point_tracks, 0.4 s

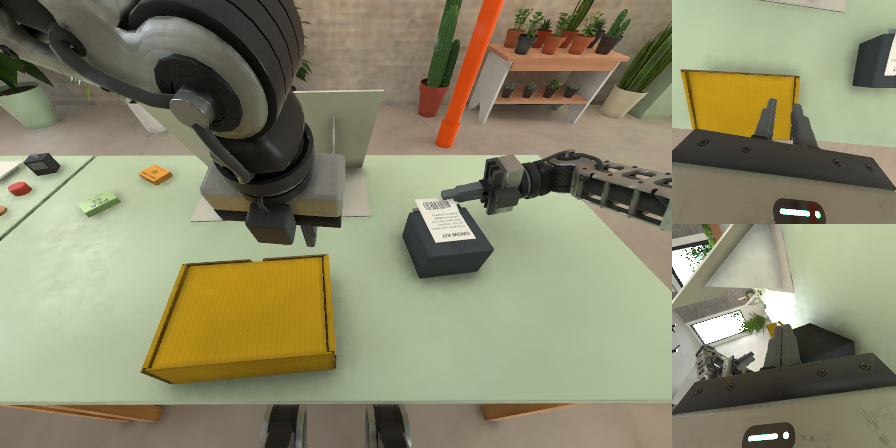R 232 -57 519, -95 18 24, 30 65 70, 0. L -47 13 306, 2 46 89, 100 7 -6, 22. Base. Head 0 48. Camera 427, 0 -67 -74
0: (512.0, 182.6, 0.489)
1: (447.0, 191.8, 0.512)
2: (446.9, 198.8, 0.526)
10: (272.8, 171.1, 0.199)
11: (313.5, 235.2, 0.305)
12: (279.7, 232.9, 0.307)
base: (0.000, 0.000, 0.000)
head: (0.002, 0.837)

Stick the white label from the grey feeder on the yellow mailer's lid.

0: (527.1, 171.2, 0.451)
1: (455.8, 181.7, 0.476)
2: (455.5, 189.4, 0.490)
10: (272.9, 171.0, 0.199)
11: (313.6, 235.1, 0.305)
12: (279.8, 232.8, 0.307)
head: (0.000, 0.837)
